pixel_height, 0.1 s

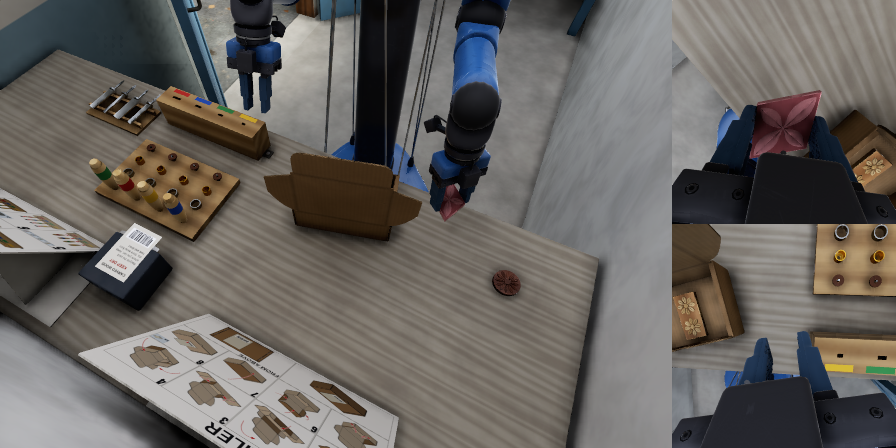R -173 560 628, -9 93 -35, -97 1 26, 28. L 228 653 447, 5 99 -13, -95 0 -32, 55. Base. Camera 770, -1 86 51, 100 1 0

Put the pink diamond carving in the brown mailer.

R256103210 L425185118500476500490 B500500500
